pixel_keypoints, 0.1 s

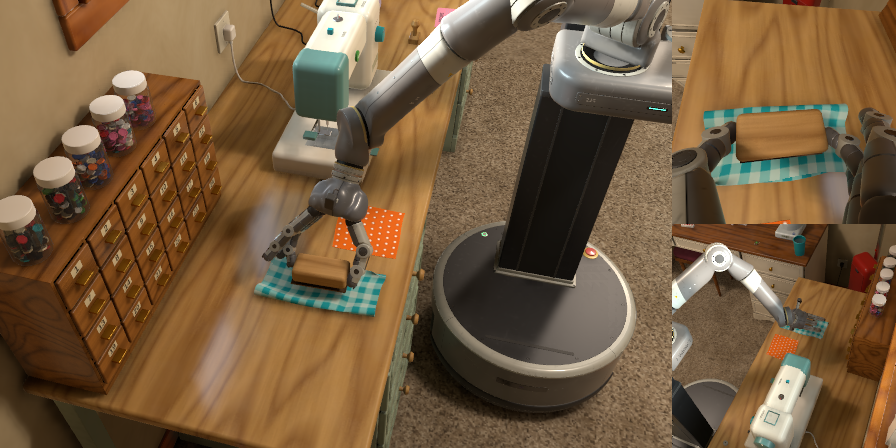R -29 82 1274, -27 95 14, -93 -29 21, 103, tips 0 -67 176, 30 99 175, 0 59 178, -30 95 176. Camera 1022, -1 -70 -71

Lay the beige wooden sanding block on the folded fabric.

R501475500510575502459549500t500523500i500501499m500466496r500500500
